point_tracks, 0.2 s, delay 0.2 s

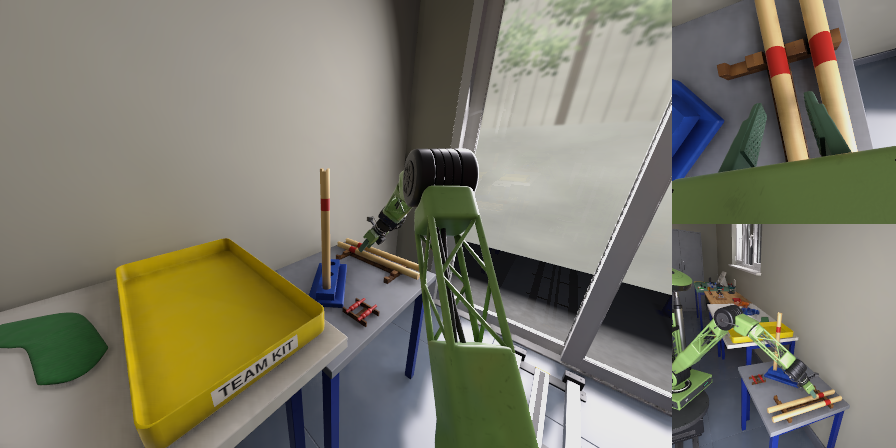R 138 119 1098, -41 64 65, 71 -23 67, 50. Base. Head 0 19. Camera 533, 0 -94 -33
0: (376.0, 232.3, 1.020)
1: (358.6, 249.6, 1.074)
2: (367.5, 245.3, 1.121)
base: (0.000, 0.000, 0.000)
head: (-0.007, 0.336)

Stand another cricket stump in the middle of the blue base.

0: (375.5, 239.7, 1.031)
1: (358.3, 256.4, 1.086)
2: (367.2, 251.9, 1.132)
